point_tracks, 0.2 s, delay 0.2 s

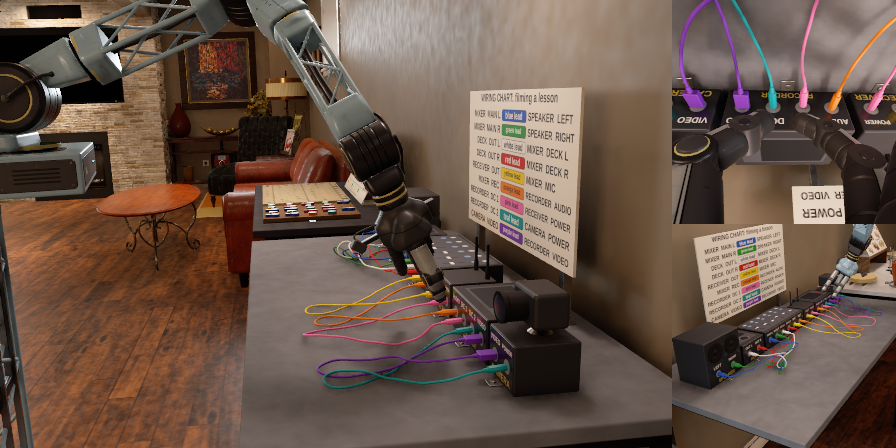R 178 113 1134, 44 85 28, -14 -25 96, 17, tips 0 -21 175, 30 118 163, 0 19 178, -30 121 160. Camera 469, -3 -98 -20
0: (406.0, 229.2, 1.099)
1: (435.7, 288.8, 1.116)
2: (429.9, 281.8, 1.151)
3: (0.000, -0.021, 0.175)
4: (0.030, 0.118, 0.163)
5: (0.000, 0.019, 0.178)
6: (-0.030, 0.121, 0.160)

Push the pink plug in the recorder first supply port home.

0: (415.4, 246.3, 1.134)
1: (442.8, 302.4, 1.160)
2: (435.3, 294.2, 1.195)
3: (0.000, -0.022, 0.175)
4: (0.030, 0.121, 0.160)
6: (-0.030, 0.126, 0.156)
